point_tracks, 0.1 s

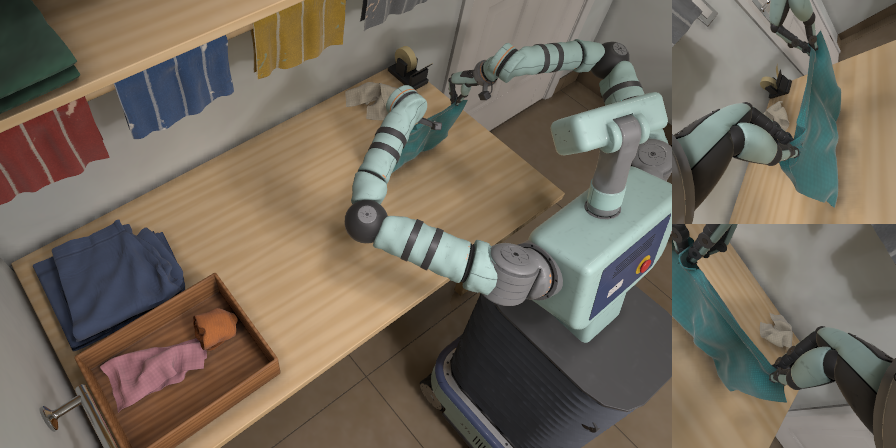R 323 -332 1516, -2 55 83, -76 -55 35, 0, tips 13 35 105, 18 42 106, 3 39 105. L 180 -243 1455, -2 56 83, -13 82 -55, 0, tips 14 -36 105, 18 -44 106, 3 -40 105. Base. Camera 2052, 2 -56 -83
0: (464.2, 64.8, 1.416)
1: (457.9, 101.6, 1.513)
2: (451.7, 98.1, 1.520)
3: (0.013, 0.035, 0.105)
4: (0.018, 0.042, 0.106)
5: (0.003, 0.039, 0.105)
10: (410.5, 94.4, 1.355)
11: (404.4, 131.8, 1.449)
12: (404.9, 126.2, 1.461)
13: (0.014, -0.036, 0.105)
14: (0.018, -0.044, 0.106)
15: (0.003, -0.040, 0.105)
base: (0.000, 0.000, 0.000)

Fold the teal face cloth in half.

0: (468.2, 75.5, 1.425)
1: (462.0, 111.3, 1.522)
2: (455.9, 107.8, 1.529)
3: (0.018, 0.070, 0.084)
4: (0.014, 0.018, 0.092)
5: (0.005, 0.027, 0.097)
10: (414.6, 105.6, 1.363)
11: (408.2, 142.3, 1.457)
12: (408.7, 136.6, 1.468)
13: (0.018, -0.070, 0.084)
14: (0.015, -0.018, 0.092)
15: (0.004, -0.029, 0.099)
